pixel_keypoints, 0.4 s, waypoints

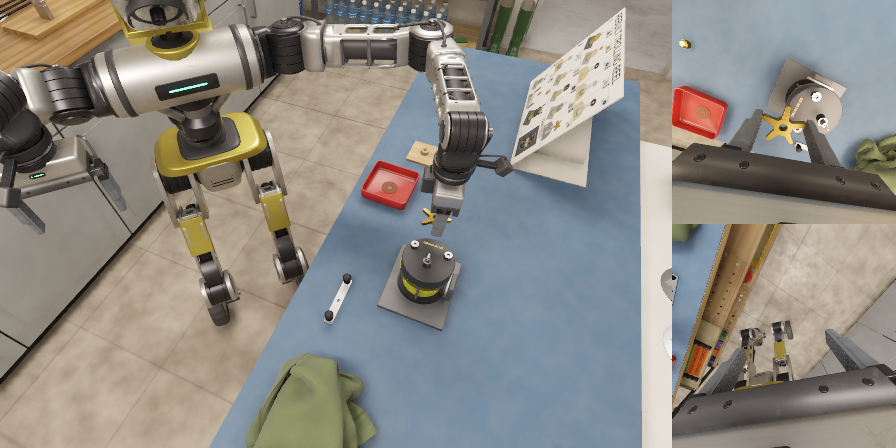R -398 -17 633, 2 61 79, -93 30 -21, 110. L 198 -14 788, 2 61 79, -22 78 -59, 58. Base. Camera 793, -2 -61 -79

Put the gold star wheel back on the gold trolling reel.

R198398499 L611459451607545460588501455 B500500500
